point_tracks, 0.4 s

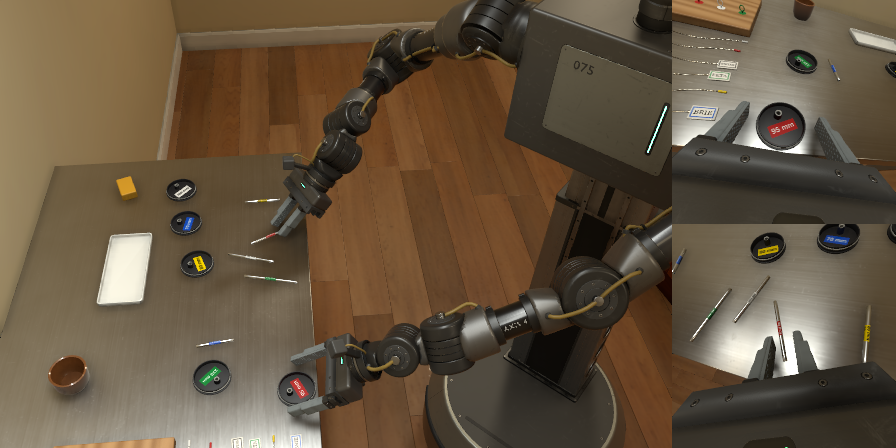R -120 4 1496, -61 75 25, -50 -62 61, 26. L -68 283 1214, -85 36 38, 1 -71 70, 92. Camera 1961, -1 -70 -71
0: (313.3, 183.1, 1.466)
1: (284.6, 231.5, 1.482)
2: (275.2, 218.6, 1.510)
10: (355.1, 363.9, 1.168)
11: (297.9, 356.4, 1.253)
12: (294.9, 411.9, 1.174)

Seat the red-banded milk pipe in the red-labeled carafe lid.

0: (312.8, 183.3, 1.466)
1: (281.8, 228.2, 1.491)
2: (277.7, 222.6, 1.503)
10: (354.9, 364.4, 1.168)
11: (297.3, 364.4, 1.241)
12: (295.2, 404.1, 1.185)
